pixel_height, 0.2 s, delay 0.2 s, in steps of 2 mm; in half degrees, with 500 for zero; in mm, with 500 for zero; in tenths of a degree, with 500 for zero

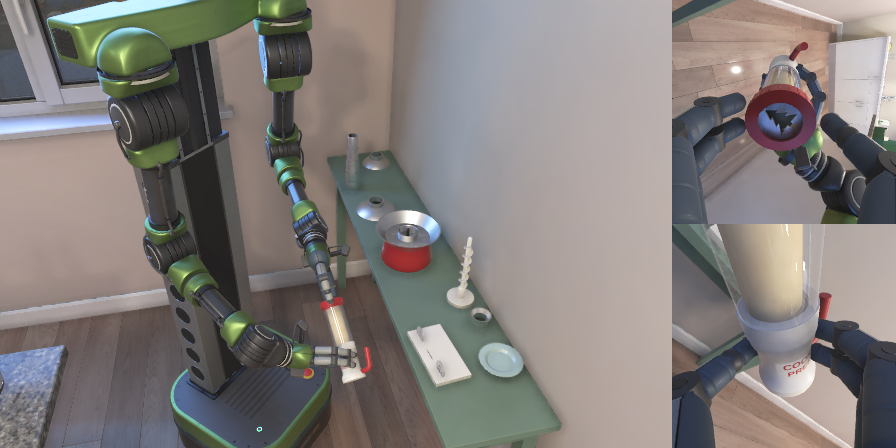R 12 996 830, 97 23 6, 23 -84 -49, 39, tips 0 -29 145, 12 28 146, -12 27 146. L -25 913 951, 27 54 -79, -7 -81 -58, 62, tips 0 40 145, 12 -39 146, -12 -40 146. Base. Camera 1806, -1 58 81, 100 1 0

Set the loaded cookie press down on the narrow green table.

R346360405500500500485t500531488i500473491m500474491 L330300446500499501494t500495500i500505500m500505500 B500500500
